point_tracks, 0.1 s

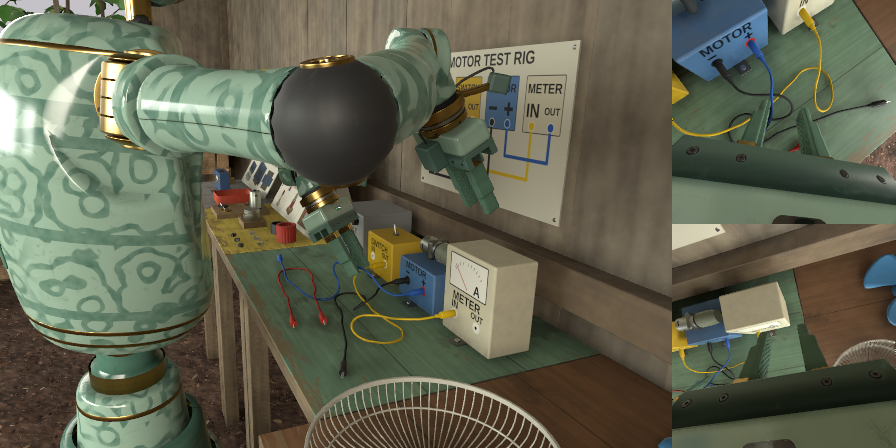R 196 -33 709, 48 78 40, 35 25 -90, 34. L 38 75 931, 49 87 -1, -44 24 -87, 34. Base. Camera 406, 0 -97 -26
0: (443.5, 123.8, 0.661)
1: (466.6, 194.9, 0.733)
2: (490.3, 203.2, 0.685)
10: (323.6, 206.4, 0.932)
11: (350.0, 269.3, 0.907)
12: (362.1, 260.1, 0.954)
base: (0.000, 0.000, 0.000)

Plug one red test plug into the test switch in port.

0: (443.4, 123.8, 0.661)
1: (466.6, 194.8, 0.734)
2: (490.2, 203.1, 0.685)
10: (317.3, 206.5, 0.943)
11: (338.2, 269.9, 0.911)
12: (354.9, 261.7, 0.954)
